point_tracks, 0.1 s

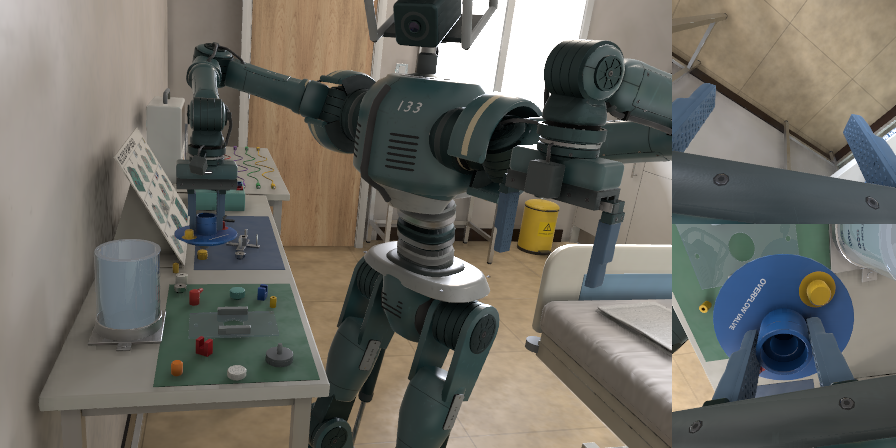R -252 -2 1127, -8 95 30, -96 1 -27, 39. L 241 38 667, -8 95 29, 60 28 -75, 110. Base. Camera 544, 8 -95 -30
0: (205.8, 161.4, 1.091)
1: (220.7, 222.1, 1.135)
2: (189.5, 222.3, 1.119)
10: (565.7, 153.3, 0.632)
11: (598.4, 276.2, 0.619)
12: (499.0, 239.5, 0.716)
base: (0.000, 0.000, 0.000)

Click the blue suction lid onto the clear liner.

0: (189.2, 139.8, 1.059)
1: (202.2, 202.5, 1.105)
2: (175.8, 203.6, 1.085)
